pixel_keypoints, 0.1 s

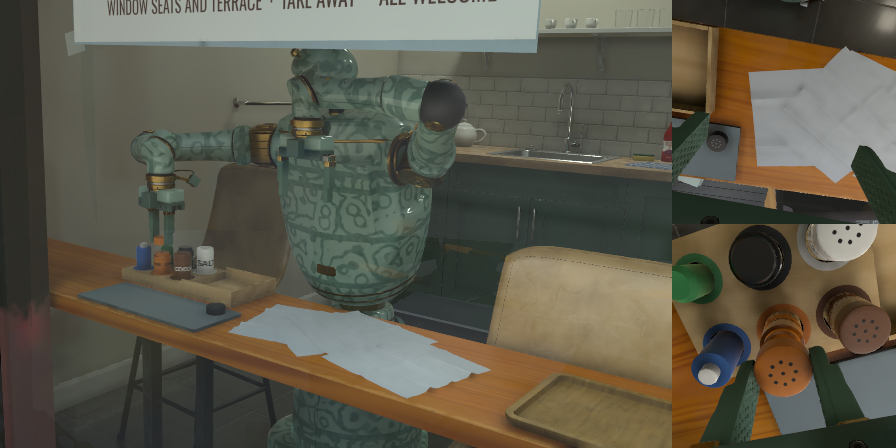R -409 34 1685, -4 98 19, 79 15 -60, 39. L -64 -64 1491, -4 98 19, 79 14 -60, 110. Base. Camera 474, 4 -98 -19

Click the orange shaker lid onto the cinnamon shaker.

R326451501319523500333528503 L470366500 B500500500
